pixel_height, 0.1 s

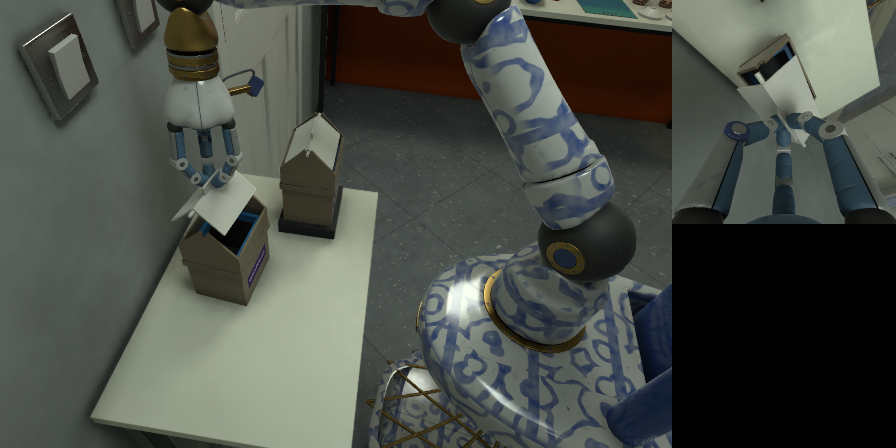R -160 416 465, -1 98 -18, 27 -17 -95, 1, tips 0 -7 146, 9 6 146, -7 4 145. Camera 656, 4 74 68, 100 -6 0

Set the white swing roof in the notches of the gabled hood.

R211185222501499500499t500509495i487489491m512498494
